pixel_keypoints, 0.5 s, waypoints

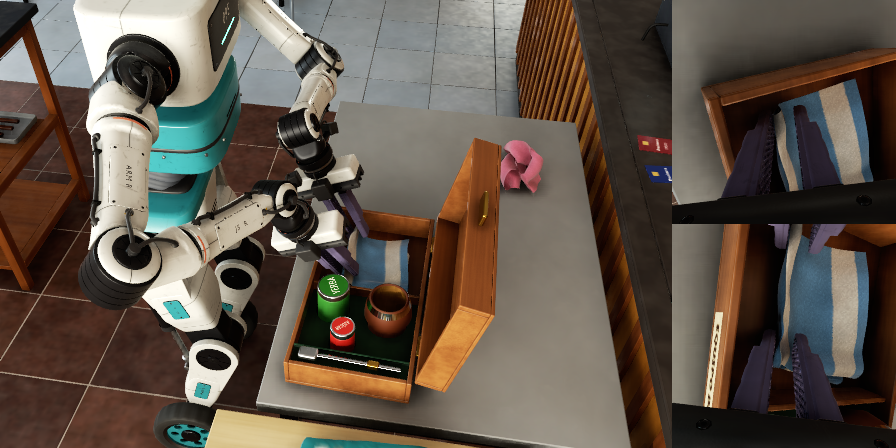R 20 85 1261, 46 48 74, 88 -18 -43, 17. L 42 13 1335, 42 71 56, 88 -18 -43, 20. Base. Camera 973, 0 -72 -69

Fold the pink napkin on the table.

R483476436486529450523528445 L503376464535449471502452474 B500500500
